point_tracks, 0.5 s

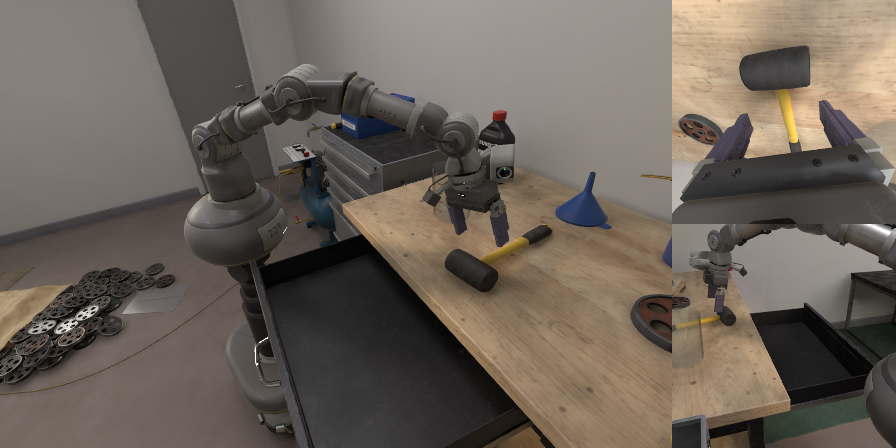R 311 19 707, 37 84 40, -47 -21 86, 94. Camera 1417, -12 -85 -51
0: (467.6, 182.5, 0.659)
1: (503.2, 238.4, 0.659)
2: (458.1, 226.2, 0.756)

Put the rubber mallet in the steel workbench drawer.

0: (475.8, 213.8, 0.688)
1: (498.2, 263.4, 0.710)
2: (475.2, 255.5, 0.761)
